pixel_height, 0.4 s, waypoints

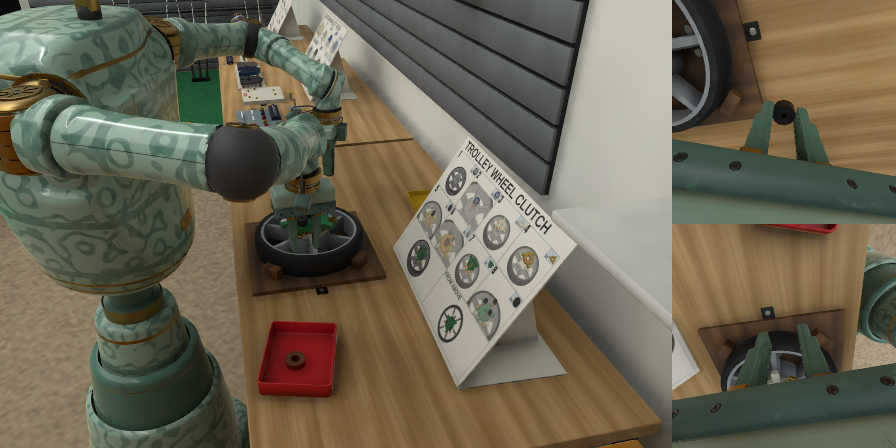R -65 559 869, 0 100 1, -96 0 -28, 30. L -24 573 1234, 1 100 0, 19 0 98, 24. Base. Camera 679, -1 51 86, 100 1 0

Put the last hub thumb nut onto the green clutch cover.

R307273106499472500500 L323181126500427500477 B500500500
